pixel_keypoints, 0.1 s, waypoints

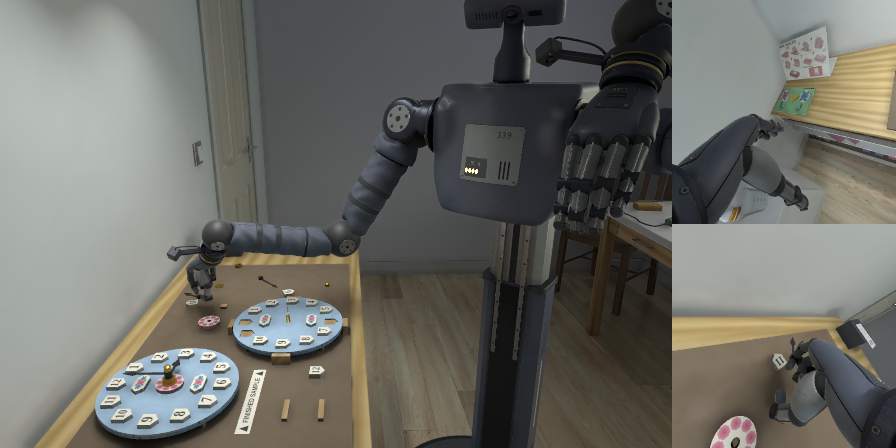R -351 192 1242, 2 96 29, -64 -21 74, 19, tips 17 23 107, 17 71 108, 7 44 74, -10 41 66, -21 39 60. L 277 -18 533, 2 95 30, 66 -24 71, 96, tips 15 12 123, 21 -106 124, 4 -106 125, -12 -107 122, -28 -104 102. Base. Camera 607, -2 -95 -30

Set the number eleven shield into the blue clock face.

R353544524359613519358602529t500500500i501499500m500500500r500500500l499500500 L760310500 B500500500
